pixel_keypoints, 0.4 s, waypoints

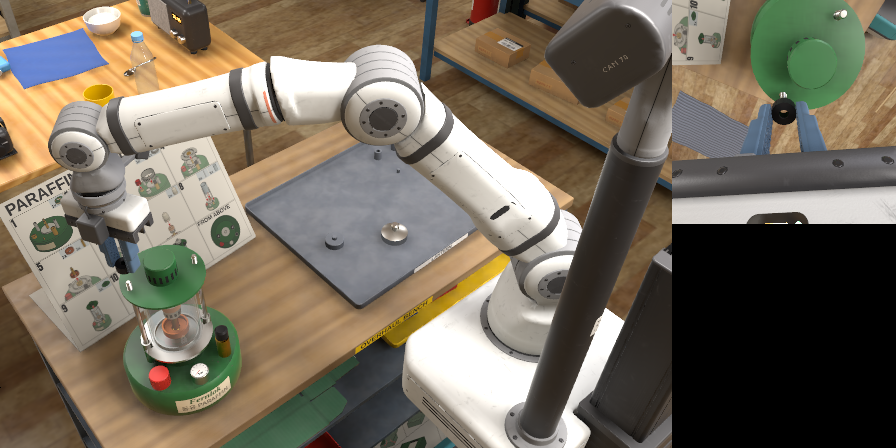R -312 53 1044, 1 72 69, 93 24 -27, 24. Base. Camera 1074, 0 -72 -69

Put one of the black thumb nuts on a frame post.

R270479514283565510295570516 B500500500
